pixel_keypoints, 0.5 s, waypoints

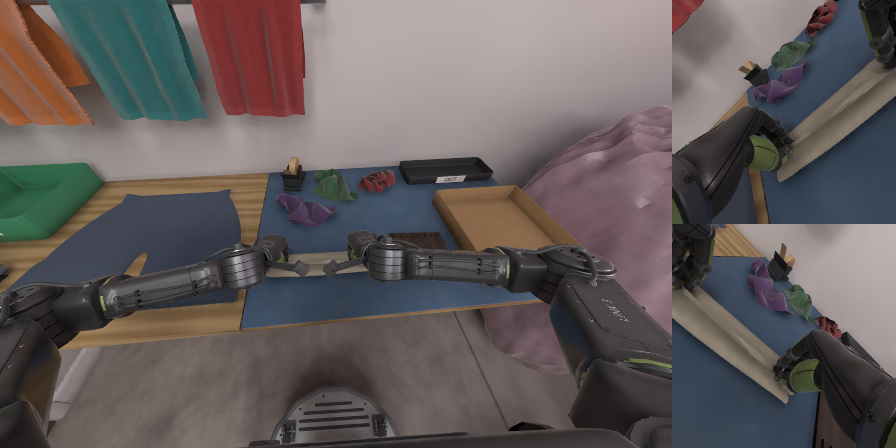R 52 98 629, -2 57 82, -22 -81 55, 0, tips 15 41 125, 23 50 126, 4 50 126, -13 47 122, -28 49 109. L -148 106 622, -2 57 82, -7 82 -57, 0, tips 16 -44 122, 22 -56 125, 4 -53 125, -13 -51 122, -27 -53 109. Base. Head -3 46. Camera 1344, 0 -69 -72

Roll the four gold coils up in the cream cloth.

R522520502518558501516549501t502522491i497489496m501493497r500500500l500501500 L437525502t501488495i499510496m500503499r500499500l500499500 B500500500
